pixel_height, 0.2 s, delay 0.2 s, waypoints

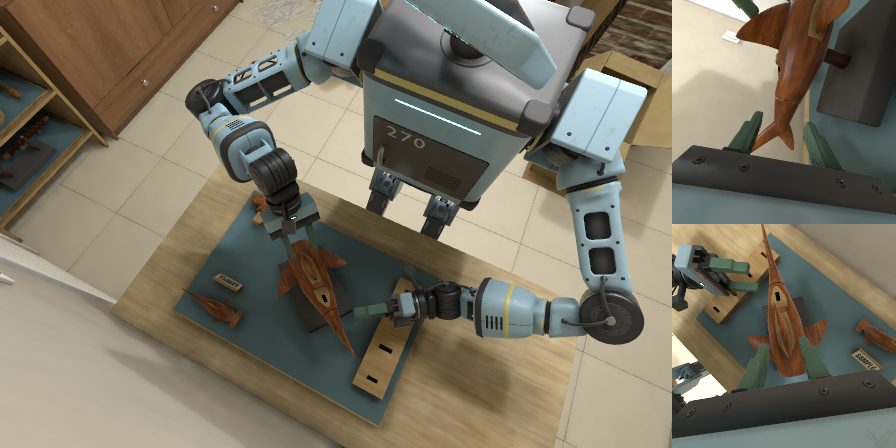R -73 789 301, 22 89 -41, -89 0 -46, 42. L 56 886 173, -99 6 -14, 5 100 8, 58. Base. Camera 1030, 0 91 42, 100 0 0

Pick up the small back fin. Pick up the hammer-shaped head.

R287225249512511507532 L376315156527514486480 B499500500
